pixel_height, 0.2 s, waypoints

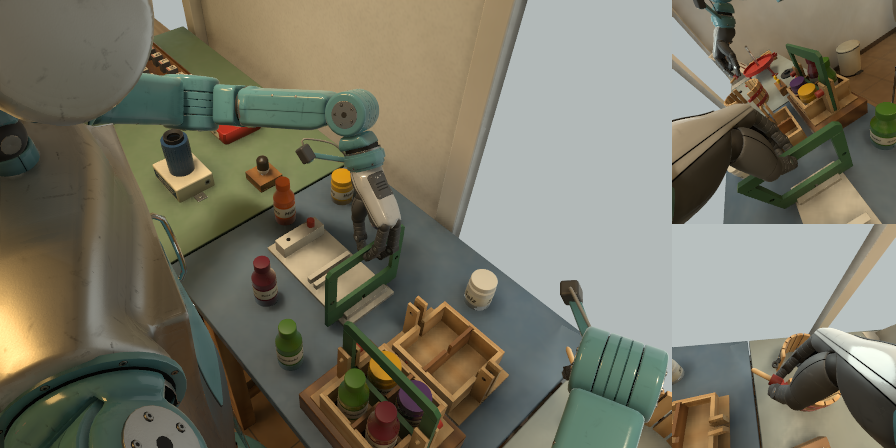R 322 628 305, -19 91 38, 98 19 3, 3, tips 16 34 124, 16 59 125, 7 45 63. L 58 672 545, -16 98 -14, -65 0 76, 3, tips 15 -40 123, 21 -57 125, 3 -58 125. Base. Camera 831, 1 75 67, 100 -1 0

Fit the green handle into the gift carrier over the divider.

R581374203500499500497t501509497i501492497m500500500 L366237187500500500497t502483493i499511496m500506498 B500500500
